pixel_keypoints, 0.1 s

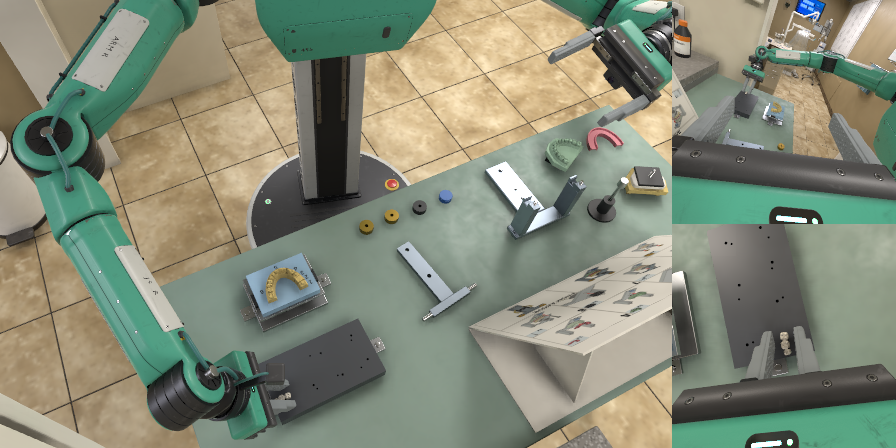R -82 265 846, 50 28 82, 37 79 -49, 23. L 359 -201 796, -87 44 -20, -48 -83 28, 110. Base. Camera 899, 0 -53 -85

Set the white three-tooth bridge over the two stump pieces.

R396751501442734501451773500 L806246500 B500500500
